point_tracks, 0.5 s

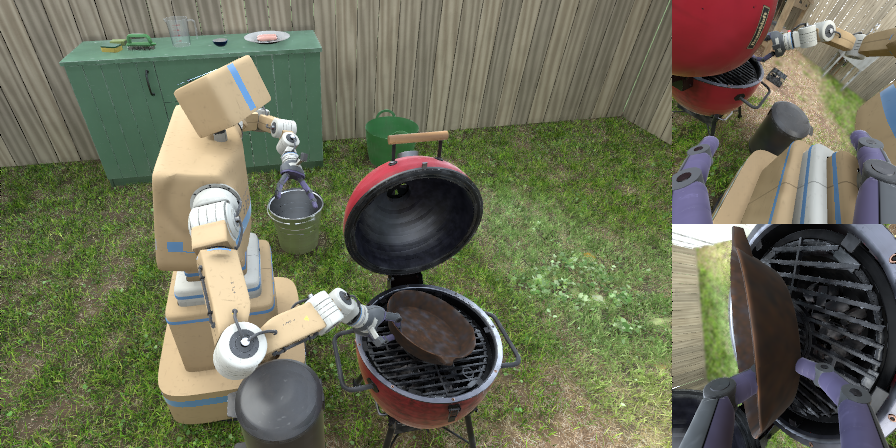R 160 291 1147, 68 41 60, -65 72 25, 8, tips 0 -7 144, 0 18 146. L -127 -78 1394, 18 86 -47, -76 -18 -63, 126, tips 0 75 146, 0 -74 147. Camera 1478, -1 -79 -61
0: (366.0, 318.8, 1.075)
1: (398.2, 327.5, 1.144)
2: (391.0, 334.4, 1.151)
3: (0.000, -0.007, 0.144)
4: (0.000, 0.018, 0.146)
10: (291.2, 169.7, 1.451)
11: (277.3, 194.1, 1.348)
12: (313.8, 203.9, 1.440)
13: (0.000, 0.075, 0.146)
14: (0.000, -0.074, 0.147)

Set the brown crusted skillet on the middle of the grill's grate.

0: (364.4, 319.4, 1.076)
1: (397.4, 326.7, 1.143)
2: (392.7, 331.6, 1.149)
3: (0.000, 0.010, 0.134)
4: (0.000, -0.021, 0.128)
10: (291.3, 170.9, 1.454)
11: (277.4, 195.3, 1.351)
12: (313.6, 205.2, 1.443)
